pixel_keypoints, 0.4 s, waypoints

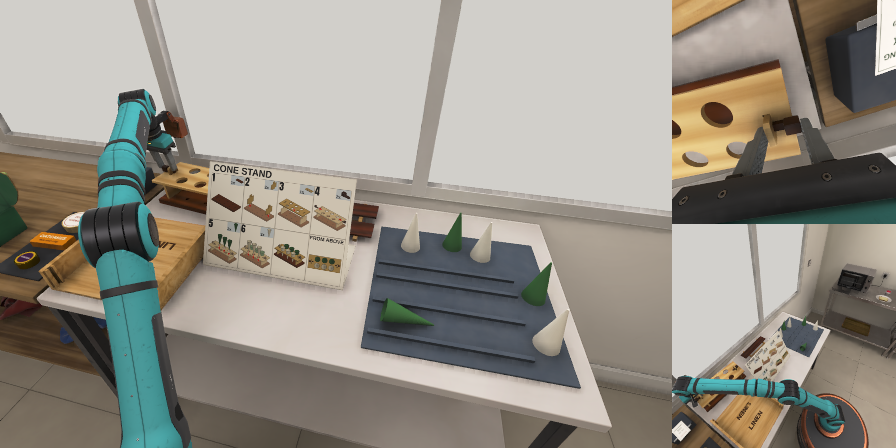R -584 -203 1214, 5 68 73, -94 -23 27, 44. Camera 700, 1 -79 -61

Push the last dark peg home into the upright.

R319369500337414503330412496
